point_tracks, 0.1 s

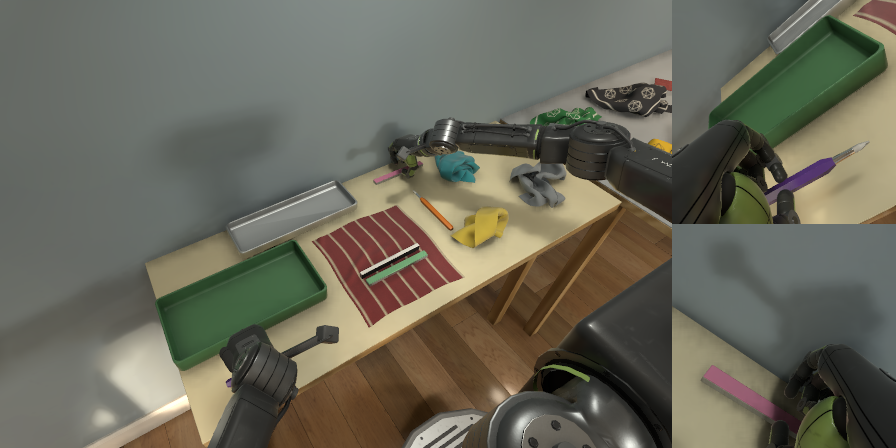R 178 -152 1112, -5 60 80, -48 -72 50, 13, tips 17 27 106, 17 67 108, 6 44 75, -10 40 66, -21 39 59. L -124 250 700, 3 68 73, 52 61 -59, 1, tips 17 -34 107, 19 -57 108, 6 -44 65, -10 -42 57, -22 -41 52. Base. Camera 1515, -2 -68 -74
0: (407.2, 135.2, 1.015)
1: (402.3, 172.3, 1.103)
2: (395.6, 164.7, 1.120)
3: (0.017, 0.027, 0.106)
4: (0.017, 0.067, 0.108)
5: (0.006, 0.044, 0.075)
6: (-0.010, 0.040, 0.066)
7: (-0.021, 0.039, 0.059)
10: (251.7, 332.7, 0.613)
11: (266.6, 370.7, 0.694)
12: (261.4, 360.6, 0.707)
13: (0.017, -0.034, 0.107)
14: (0.019, -0.057, 0.108)
15: (0.006, -0.044, 0.065)
16: (-0.010, -0.042, 0.057)
17: (-0.022, -0.041, 0.052)
base: (0.000, 0.000, 0.000)

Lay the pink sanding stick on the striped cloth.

0: (407.1, 136.6, 1.018)
1: (402.2, 173.5, 1.106)
2: (395.5, 165.9, 1.123)
4: (0.017, 0.067, 0.107)
5: (0.005, 0.044, 0.074)
6: (-0.010, 0.040, 0.065)
10: (251.9, 332.7, 0.612)
11: (266.4, 370.4, 0.694)
12: (261.6, 361.0, 0.706)
13: (0.017, -0.038, 0.105)
14: (0.020, -0.051, 0.104)
17: (-0.021, -0.040, 0.053)
